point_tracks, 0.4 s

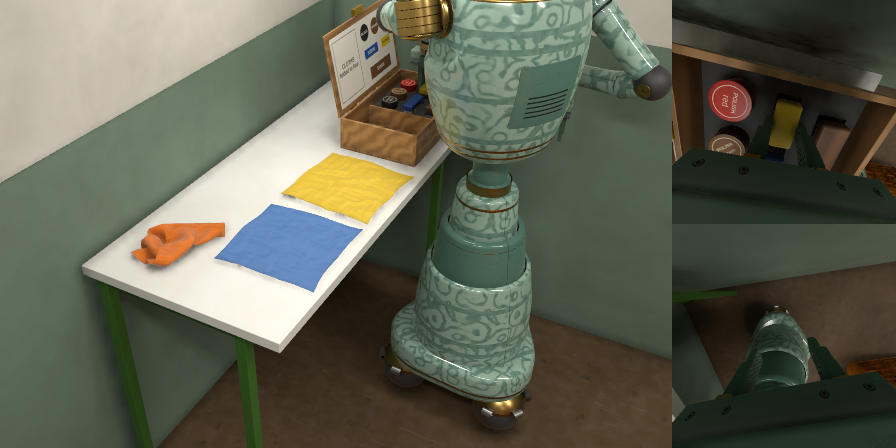R 641 -271 2212, 1 82 57, 92 22 -33, 64. L 296 -449 2370, 0 82 57, 88 27 -39, 31. Base. Camera 1075, 0 -82 -57
0: (552.7, 97.4, 2.144)
1: (532.3, 131.3, 2.226)
2: (560.3, 136.3, 2.199)
10: (428.6, 49.5, 2.302)
11: (433.3, 86.3, 2.360)
12: (418.8, 83.3, 2.380)
base: (0.000, 0.000, 0.000)

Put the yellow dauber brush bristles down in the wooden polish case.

10: (428.4, 51.5, 2.305)
11: (428.7, 87.3, 2.370)
12: (422.9, 86.0, 2.378)
